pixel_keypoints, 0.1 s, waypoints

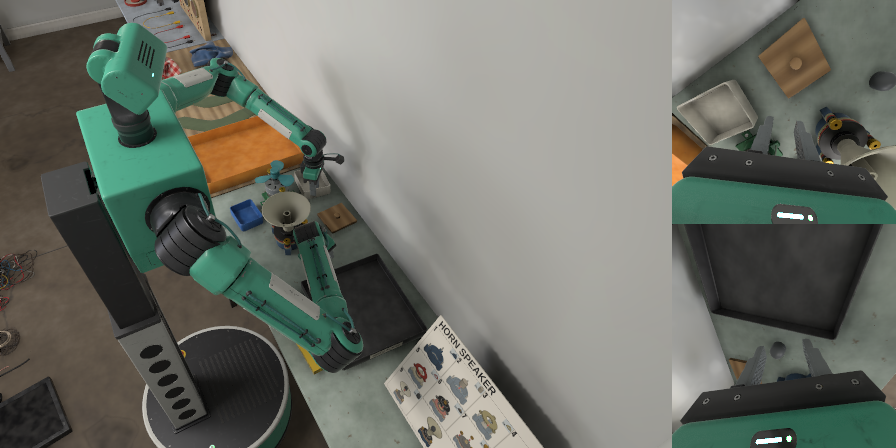R -41 121 1587, 17 42 89, -73 67 -17, 54. L -77 -128 1792, 0 67 75, -23 72 -65, 31. Base. Camera 2183, 0 -67 -75

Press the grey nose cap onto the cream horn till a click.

R476530512486531517484563509 L477408499476453500480439499 B501500500
